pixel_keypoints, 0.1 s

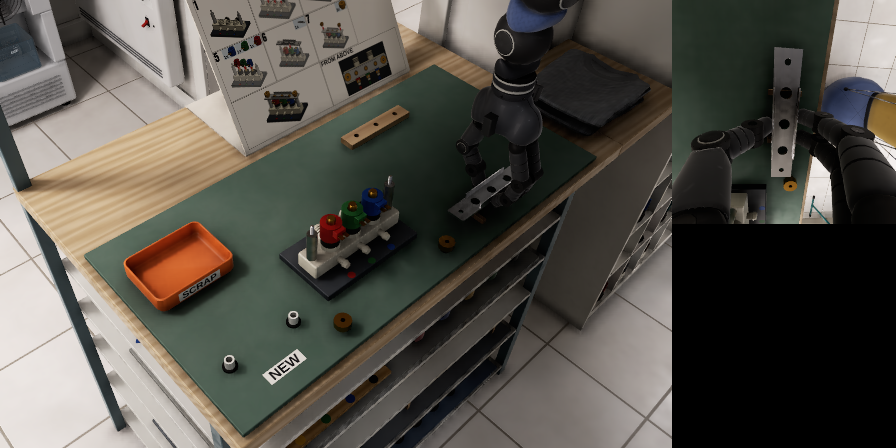R 252 -64 1090, 0 72 70, 68 51 -53, 26, tips 0 -25 176, 15 24 178, -15 24 178. Base. Camera 785, 4 -69 -72

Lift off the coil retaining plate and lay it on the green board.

R665362513644444508659458516t500517494i500486496m500487496 B500500500
